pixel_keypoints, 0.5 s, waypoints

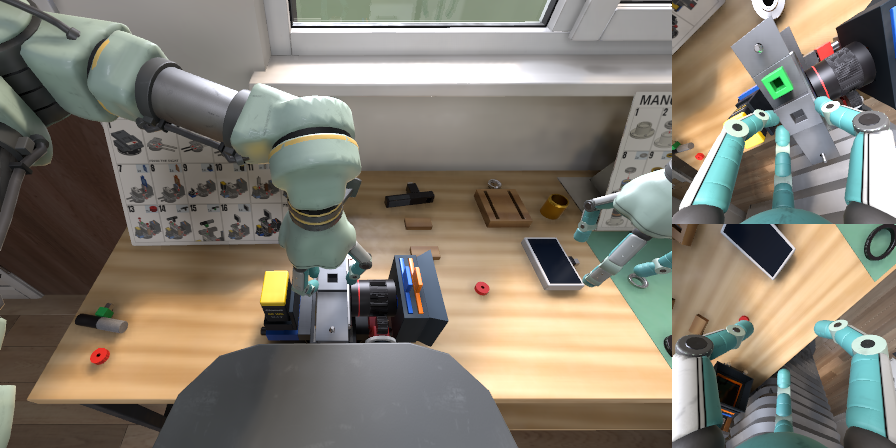R 394 52 451, 0 66 75, 18 74 -65, 78, tips 0 -47 147, 41 23 147, -41 24 146. L -24 79 464, -1 62 78, 100 1 1, 32, tips 0 46 147, 10 -8 148, -11 -8 147. Base. Head -1 49. Camera 566, 0 -66 -76

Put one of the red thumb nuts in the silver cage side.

R834463499743513502796597496i501500500m500500501 L480505507507578505458578504t500511499i508496499m491496500 B500500500
